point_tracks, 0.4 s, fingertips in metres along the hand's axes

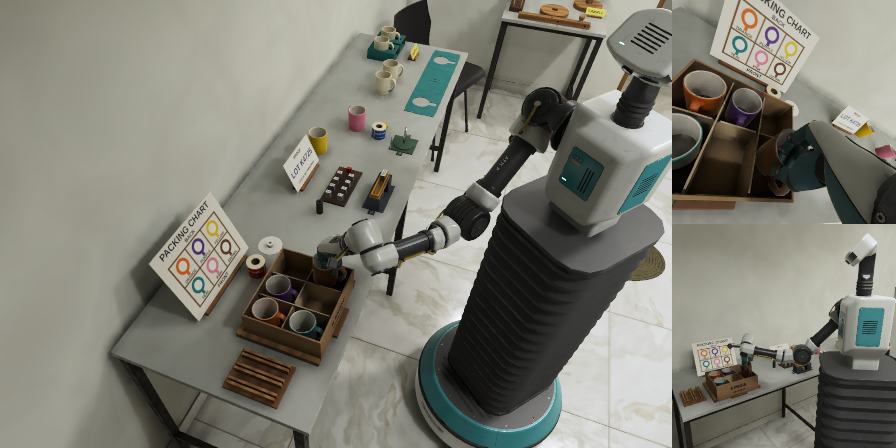R -12 126 1363, 3 70 71, -76 -45 48, 0, tips 17 37 125, 22 52 122, 5 50 118, -10 40 66, -21 39 60. Base. Camera 1227, 1 -68 -73
0: (329.0, 239.0, 1.277)
1: (333.5, 269.8, 1.358)
2: (328.1, 266.3, 1.367)
3 thumb: (0.017, 0.037, 0.125)
4 index: (0.022, 0.052, 0.122)
5 middle: (0.005, 0.050, 0.118)
6 ring: (-0.010, 0.040, 0.066)
7 little: (-0.021, 0.039, 0.060)
base: (0.000, 0.000, 0.000)

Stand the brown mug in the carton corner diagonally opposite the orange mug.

0: (329.4, 251.1, 1.312)
1: (333.6, 280.4, 1.393)
2: (328.4, 276.9, 1.402)
3 thumb: (0.016, 0.070, 0.110)
4 index: (0.020, 0.039, 0.115)
5 middle: (0.005, 0.038, 0.109)
